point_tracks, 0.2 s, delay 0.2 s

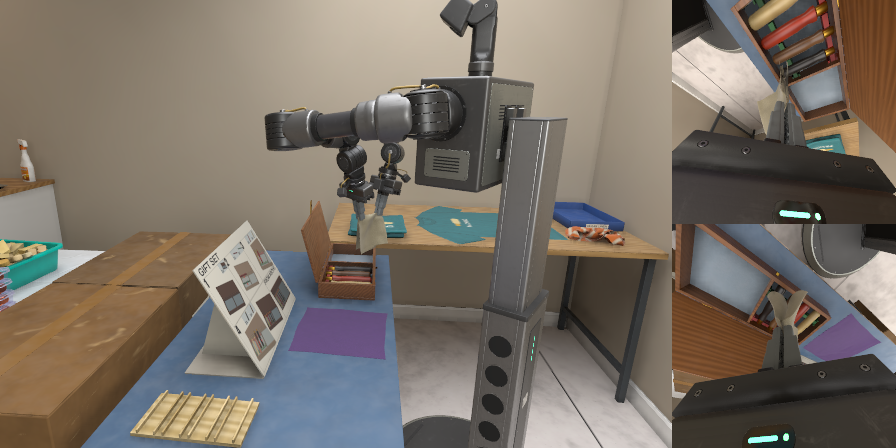R 150 -43 1516, -21 96 17, 67 27 -69, 3. L 82 -27 1454, 16 85 51, -70 -26 66, 3. Base. Camera 622, 1 -96 -27
0: (385.8, 177.3, 1.495)
1: (375.4, 209.9, 1.524)
2: (380.2, 211.6, 1.508)
10: (354.5, 183.0, 1.393)
11: (356.9, 214.0, 1.462)
12: (361.9, 215.7, 1.447)
base: (0.000, 0.000, 0.000)

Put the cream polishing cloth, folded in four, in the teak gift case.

0: (380.6, 177.8, 1.525)
1: (370.4, 209.9, 1.551)
2: (374.8, 211.3, 1.539)
10: (352.9, 184.3, 1.411)
11: (353.4, 214.2, 1.484)
12: (359.5, 216.1, 1.469)
base: (0.000, 0.000, -0.001)
